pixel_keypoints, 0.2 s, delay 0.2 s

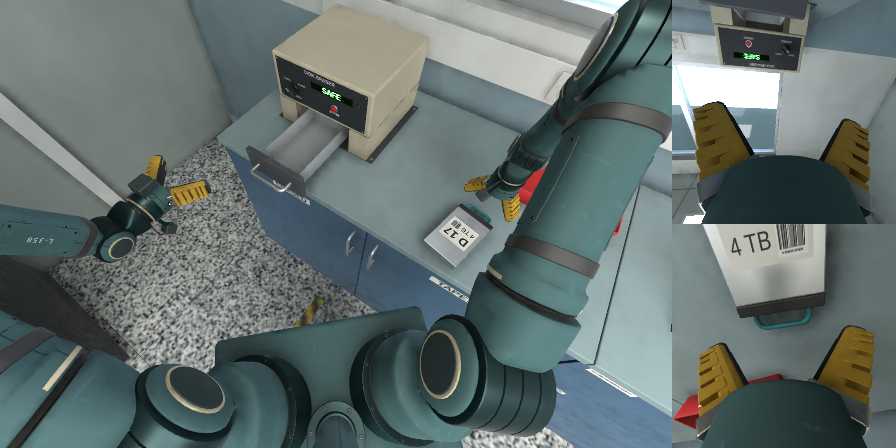R 407 -57 782, 0 48 88, -67 -65 36, 87. L -328 -114 637, 49 -73 48, -87 -46 19, 87. Camera 720, 0 -48 -87

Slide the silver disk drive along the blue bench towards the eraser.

R669433528663490527632457522 L305479501330405501370438499
